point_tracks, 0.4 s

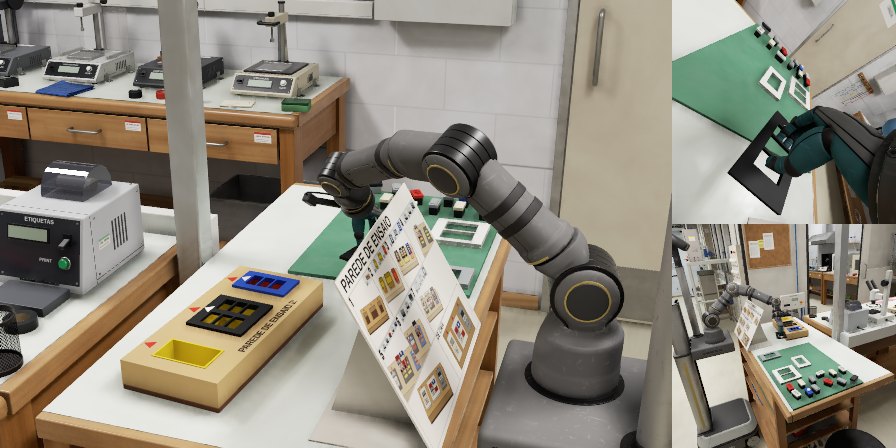R 64 48 1721, 5 92 38, 56 -34 76, 23, tips 13 22 105, 18 57 105, 3 57 106. Base. Camera 793, 0 -93 -38
0: (366.2, 189.5, 1.676)
1: (362.2, 251.9, 1.705)
2: (374.0, 243.9, 1.738)
3: (0.013, 0.022, 0.105)
4: (0.018, 0.057, 0.105)
5: (0.003, 0.057, 0.106)
base: (0.000, 0.000, 0.000)

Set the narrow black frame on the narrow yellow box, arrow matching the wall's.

0: (323.8, 200.9, 1.622)
1: (327.3, 263.2, 1.659)
2: (326.6, 256.5, 1.684)
3: (0.014, 0.032, 0.102)
4: (0.018, 0.052, 0.104)
5: (0.003, 0.053, 0.104)
